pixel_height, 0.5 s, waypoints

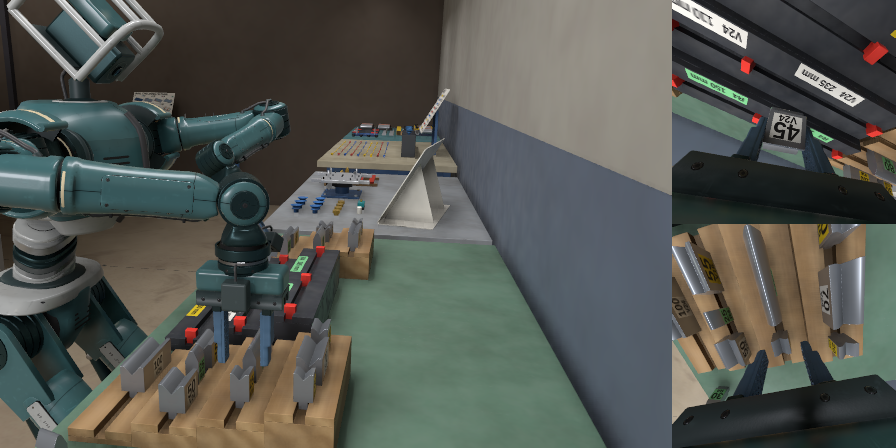R -112 353 699, 0 100 0, 99 0 -11, 46. L -129 333 1147, 54 84 -9, -7 15 99, 45. Base. Camera 470, 1 24 97, 100 -3 0

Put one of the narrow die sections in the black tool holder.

R244352117500500500500 L265261107517519485490 B499500500
